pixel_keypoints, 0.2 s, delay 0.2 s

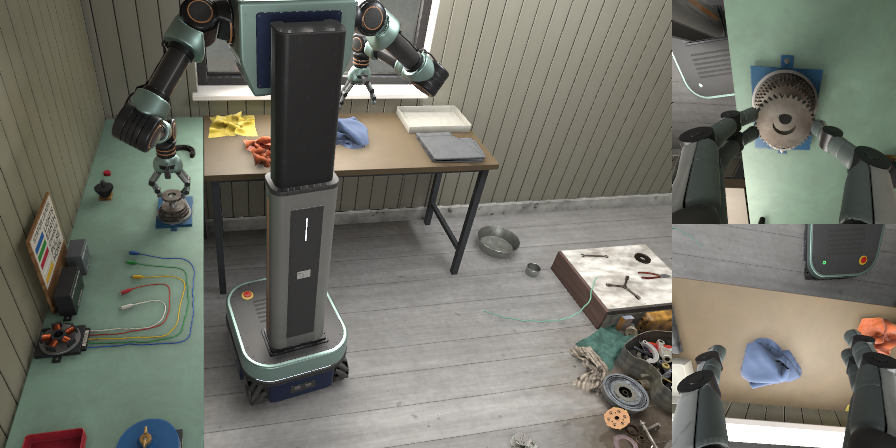R 79 -470 2003, -8 79 61, -93 17 -34, 126, tips 0 -75 146, 12 74 147, -12 74 147. L -547 -104 1727, -8 79 61, -98 6 -20, 57, tips 0 39 145, 12 -36 146, -12 -35 146. Base. Camera 1123, 8 -79 -61

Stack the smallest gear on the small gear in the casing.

R523273500 L332410504326457505346455503t500485497i500512498m500512498 B500500500
